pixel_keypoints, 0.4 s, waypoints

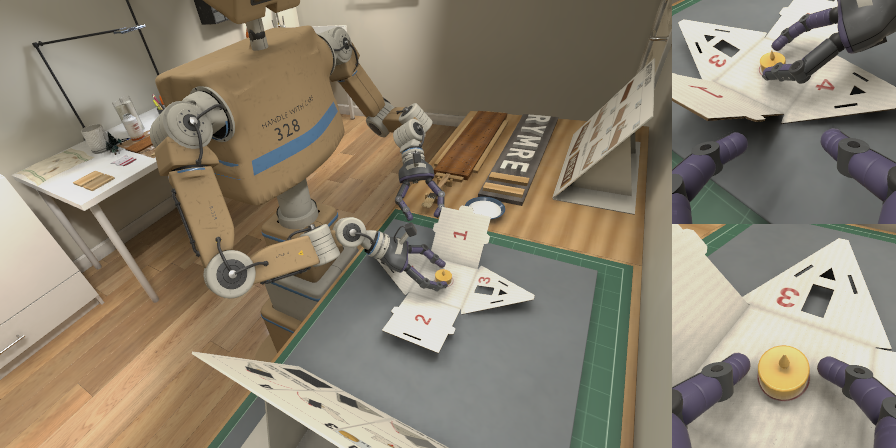R 241 113 864, 90 41 14, -16 63 -76, 47, tips 0 -32 146, 0 32 146. L 224 -26 964, 9 94 -32, -99 12 8, 52, tips 0 34 146, 0 -34 146. Base. Camera 1529, -14 -78 -61

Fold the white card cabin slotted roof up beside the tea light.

R539529468586544472587579465t500500500i500500500 L560449449561520446586511456t500500500i500500500 B500500500
